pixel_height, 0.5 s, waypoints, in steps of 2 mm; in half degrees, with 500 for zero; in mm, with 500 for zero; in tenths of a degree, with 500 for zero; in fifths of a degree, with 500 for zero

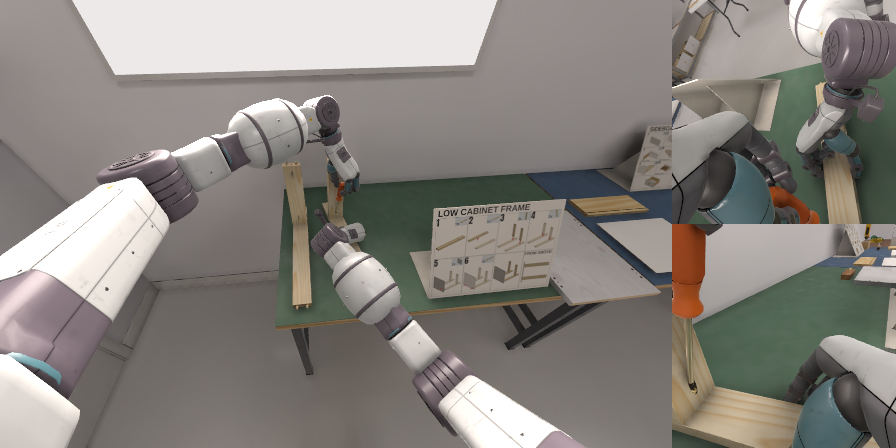R 40 718 628, -19 84 51, 94 1 34, 34, tips 23 21 153, 22 94 154, 9 55 79. L 18 508 675, -5 94 34, -75 -26 61, 14, tips 22 -41 152, 33 -75 154, 8 -76 154. Base. Head 2 46. Camera 1538, 0 72 70, 100 0 0

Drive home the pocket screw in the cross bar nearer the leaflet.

R345236409500500500485t501529494i504471493m500499501 L340187511490579528486t503473490i498515494m500513494 B500500500
